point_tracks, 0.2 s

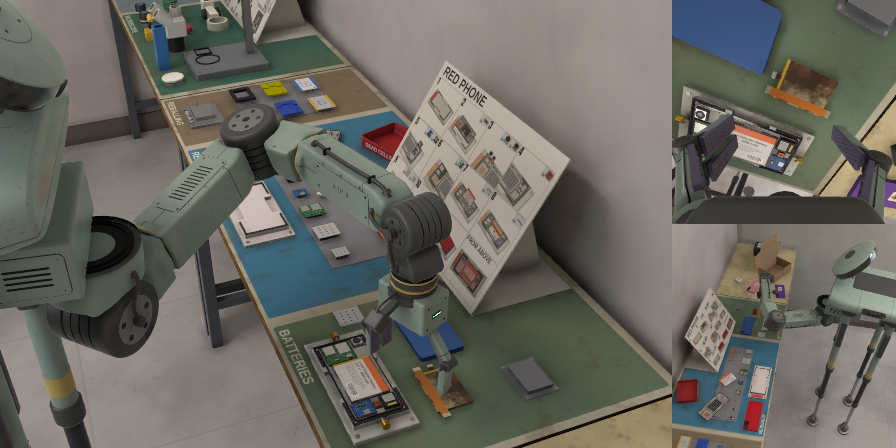R 107 204 1186, 2 83 56, 69 39 -61, 113. Base. Camera 889, -3 -83 -56
0: (411.9, 299.4, 1.119)
1: (376.0, 342.1, 1.226)
2: (444.8, 387.9, 1.145)
base: (0.000, 0.000, 0.000)

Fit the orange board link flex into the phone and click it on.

0: (424.0, 308.7, 1.124)
1: (398.4, 345.3, 1.241)
2: (446.7, 402.7, 1.141)
